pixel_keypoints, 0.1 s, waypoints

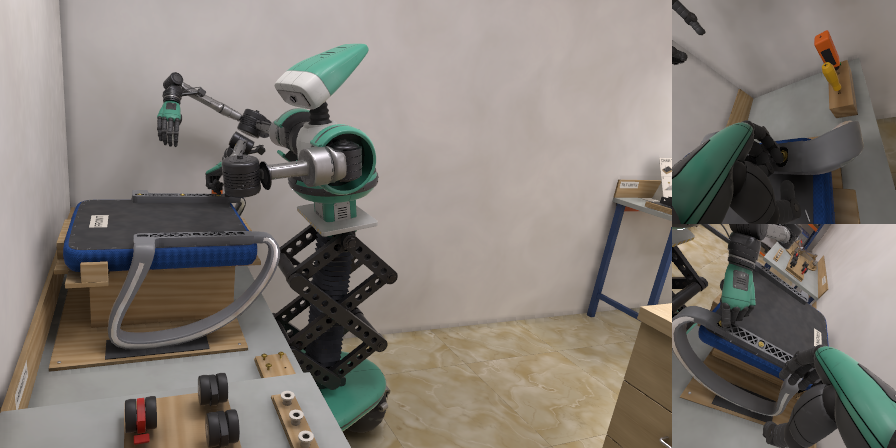R -572 -294 1823, -9 95 30, 20 31 -93, 56, tips 15 12 124, 21 82 125, 4 82 125, -13 83 121, -28 84 110. L -385 -92 1741, -9 97 25, 77 22 -60, 13, tips 17 -27 106, 17 -67 108, 7 -43 74, -10 -40 66, -21 -39 60. Base. Camera 739, 10 -95 -30

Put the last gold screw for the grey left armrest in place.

R339324500340373503338378497t500500500m500500500r500499500l500500500 L387406504390460502382456505t500501500i500500500m500500500r500500500l500499499 B500500500
